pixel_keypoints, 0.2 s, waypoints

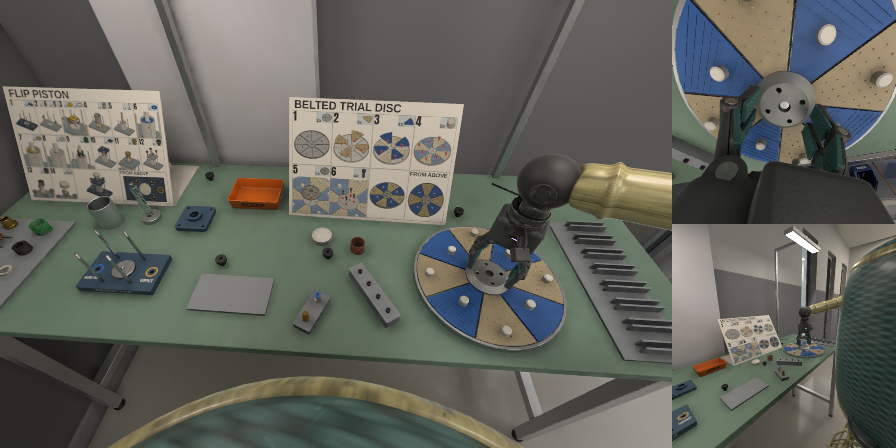R 337 91 659, -1 69 73, 79 45 -42, 70. Base. Head 17 47. Camera 602, 0 -69 -73

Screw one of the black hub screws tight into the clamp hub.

R674505481634553471665571498 E496499
